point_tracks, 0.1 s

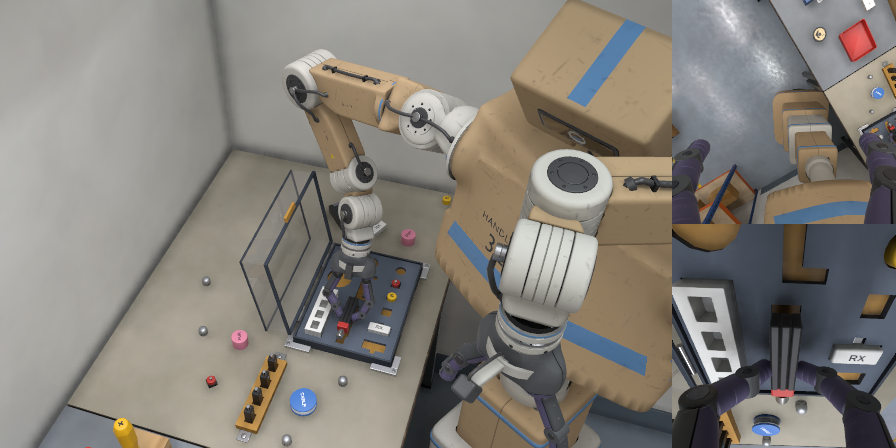R 24 186 1541, -10 90 43, 95 21 -23, 16, tips 0 -17 145, 0 16 146. L 173 201 775, -1 71 71, -66 -53 53, 126, tips 0 75 146, 0 -74 147. Base. Camera 1275, -1 -70 -71
0: (352.7, 262.0, 1.489)
1: (338.1, 310.3, 1.545)
2: (354.5, 314.5, 1.537)
3: (0.000, -0.017, 0.145)
4: (0.000, 0.016, 0.146)
10: (521.3, 346.9, 0.690)
11: (448.8, 369.9, 0.814)
12: (557.3, 463.9, 0.736)
13: (0.000, 0.075, 0.146)
14: (0.000, -0.074, 0.147)
base: (0.000, 0.000, 0.000)

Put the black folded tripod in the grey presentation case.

0: (352.5, 262.4, 1.492)
1: (341.3, 311.5, 1.546)
2: (351.0, 313.9, 1.541)
3: (0.000, 0.005, 0.135)
4: (0.000, -0.016, 0.128)
10: (521.3, 347.0, 0.690)
11: (448.8, 369.9, 0.813)
12: (557.3, 464.0, 0.736)
